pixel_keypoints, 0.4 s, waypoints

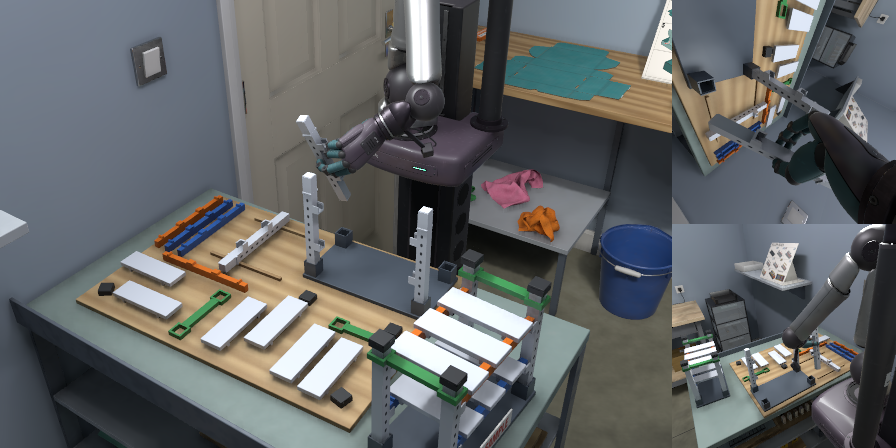R -18 -133 1541, -75 5 66, -40 75 -52, 15, tips 15 31 124, 24 61 125, 7 61 125, -10 42 56, -22 41 51. Base. Camera 969, -2 -83 -55

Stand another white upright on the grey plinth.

R554431514508424505503431508t502516495i498492497m499492497r500500500l501499501 B500500500
